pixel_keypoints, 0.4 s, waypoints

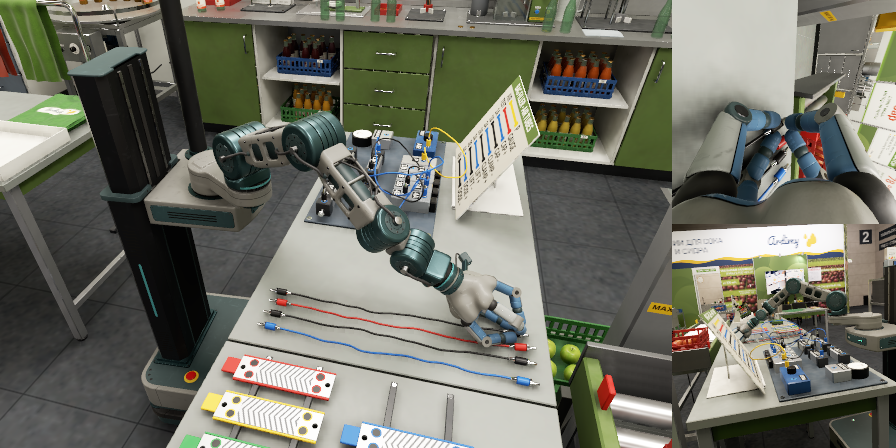R 353 204 925, 80 57 16, 21 -2 -98, 15, tips 0 -19 154, 15 0 152, 0 15 152, -19 0 155. Base. Camera 1584, -1 -81 -59

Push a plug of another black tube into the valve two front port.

R632597492675645485681648501t500507497i493500497m500493496r512500494 B500500500
